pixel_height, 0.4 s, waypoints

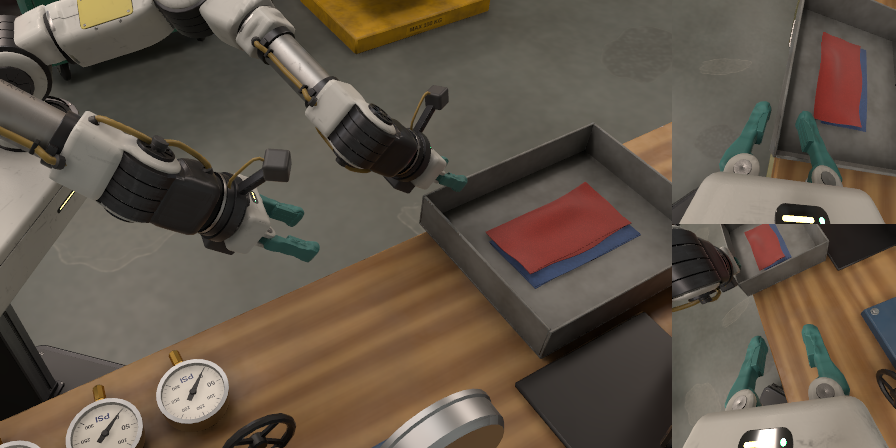R -43 564 509, 71 65 25, 34 0 -94, 40. L 157 670 717, 65 66 38, 50 0 -87, 29. Camera 757, 0 73 68, 100 0 0

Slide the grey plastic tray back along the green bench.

R295230193500500500500 L420142145500532498509
